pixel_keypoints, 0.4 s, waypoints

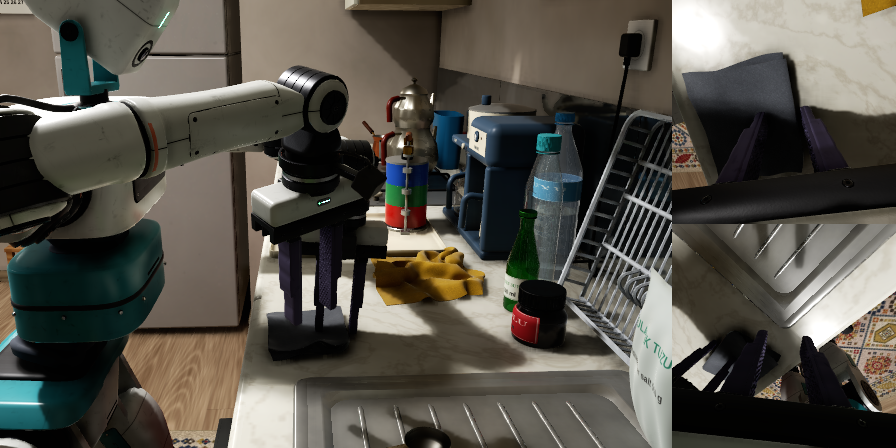R -31 99 755, -2 88 48, -79 28 -55, 41. L 0 155 965, -8 96 28, 100 6 8, 42. Base. Camera 446, 0 -96 -29

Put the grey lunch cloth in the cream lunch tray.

R474491500 L504545502517653501481650502 B500500500
